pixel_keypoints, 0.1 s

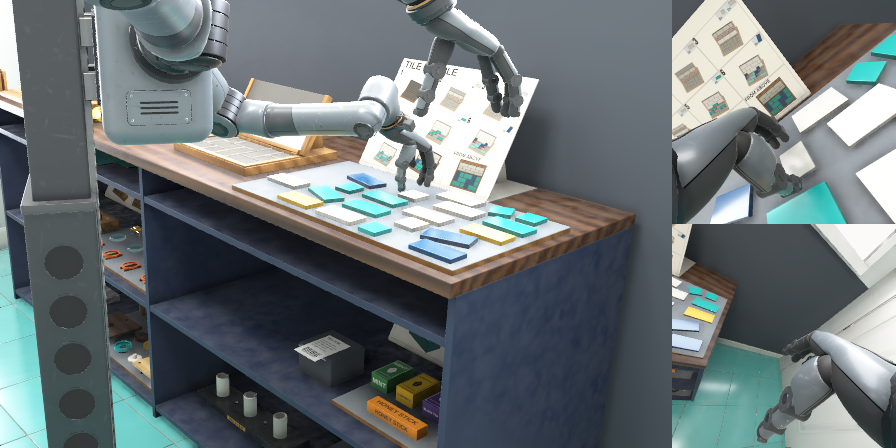R 172 -159 1074, -2 95 32, 96 -7 27, 96, tips 17 -13 122, 29 106 123, 6 107 125, -18 107 121. L 170 -93 1752, -3 95 32, -75 19 -64, 54, tips 17 -12 124, 27 -82 125, 6 -82 125, -13 -40 67. Base. Camera 528, 3 -94 -33

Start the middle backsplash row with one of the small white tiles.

R632187500t500500500 L579358501564442501587434501t501500500i500500500m500501500r500500500 B500500500
